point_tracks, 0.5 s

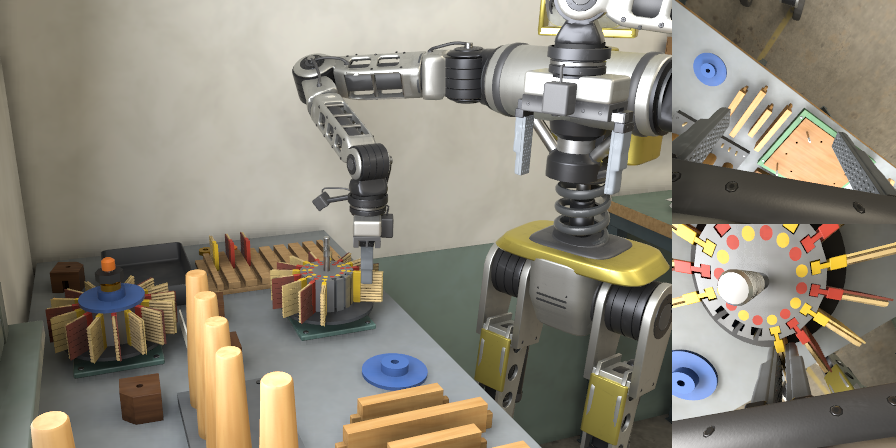R 55 92 1263, 0 95 32, 6 -32 94, 6. L 281 -62 858, 0 95 32, 69 24 -69, 110. Base. Camera 585, 0 -95 -32
0: (366.7, 210.7, 1.224)
1: (365.7, 277.1, 1.251)
2: (365.9, 271.4, 1.275)
10: (575.6, 72.8, 0.819)
11: (615.7, 183.0, 0.814)
12: (518.5, 163.1, 0.903)
base: (0.000, 0.000, 0.000)

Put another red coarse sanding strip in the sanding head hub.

0: (366.7, 205.8, 1.221)
1: (365.7, 274.1, 1.241)
2: (366.1, 265.3, 1.279)
10: (575.6, 72.7, 0.820)
11: (615.8, 182.9, 0.814)
12: (518.5, 163.0, 0.903)
